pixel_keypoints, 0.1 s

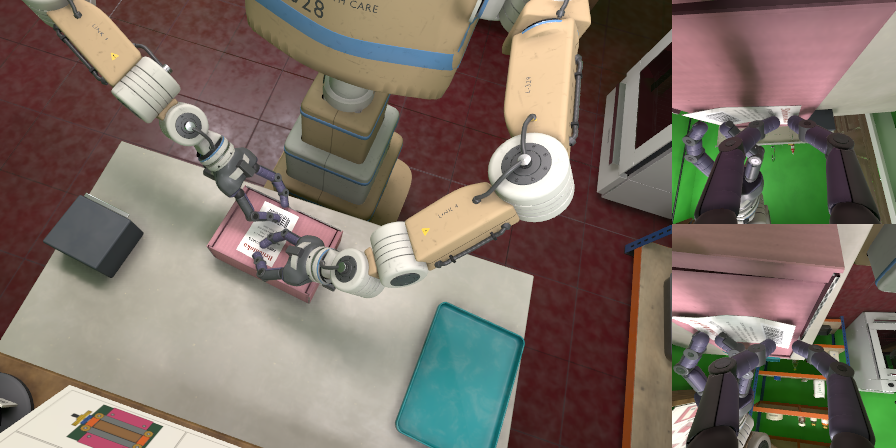R -112 -29 823, 57 57 59, 40 -82 40, 18, tips 0 -18 146, 0 17 147. L -138 50 793, -74 -10 67, -44 82 -36, 8, tips 0 12 146, 0 -12 147. Base. Camera 854, 6 -36 -93

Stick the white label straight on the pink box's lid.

R398416501438489499447461502t500500500i500500500 L470555509421553508432527512t500511504i500499500 B500500500
